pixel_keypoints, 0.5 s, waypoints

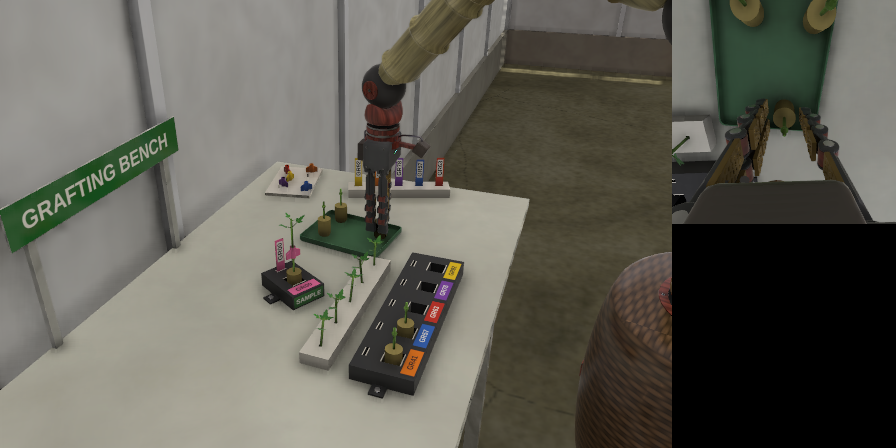R 93 -13 1318, 1 88 48, 37 -45 81, 37. Base. Camera 669, -1 -88 -48

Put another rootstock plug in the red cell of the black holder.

R545409500540496505547482496
